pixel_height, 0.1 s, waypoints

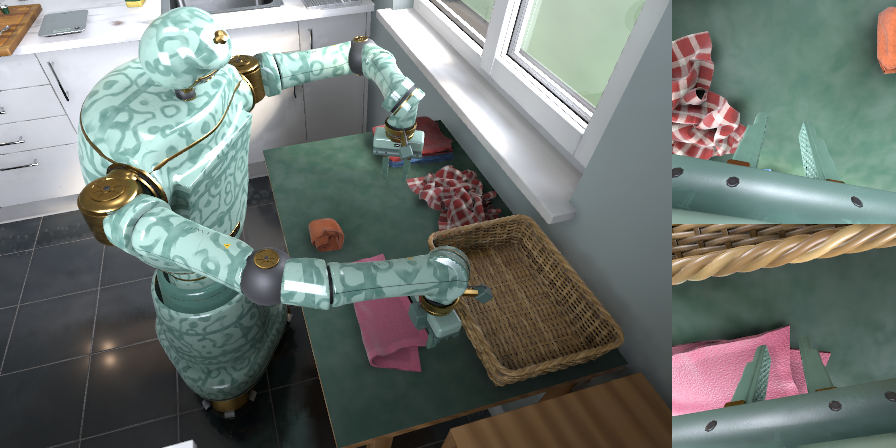R 169 796 452, -1 100 3, 33 3 -94, 32. L 133 708 838, 0 100 1, -98 0 18, 36. Base. Camera 840, -1 72 69, 100 2 0

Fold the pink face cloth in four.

R424340016500496500500 L394174132499499500500 B500500499
